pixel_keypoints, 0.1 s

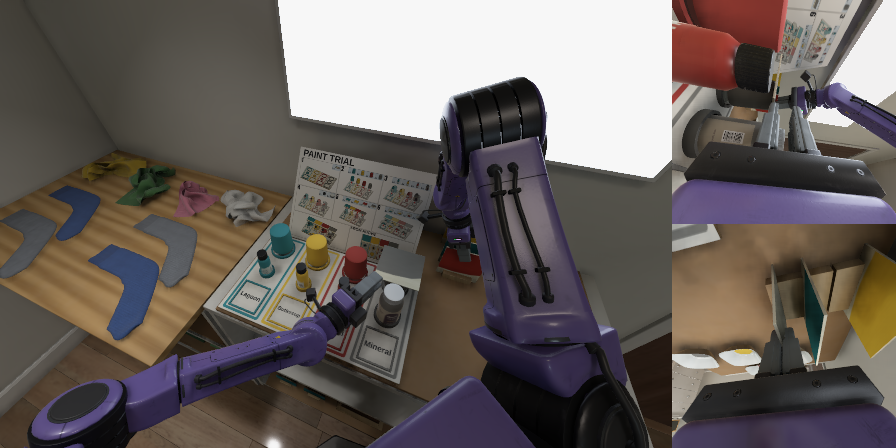R 356 87 724, 39 76 52, 38 -65 66, 6. L 95 140 640, 73 -48 49, 0 -71 -70, 18. Base. Camera 684, 0 -71 -70

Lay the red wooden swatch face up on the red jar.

R621496500627549504627541496 L500626464537570466536584467 B500500500
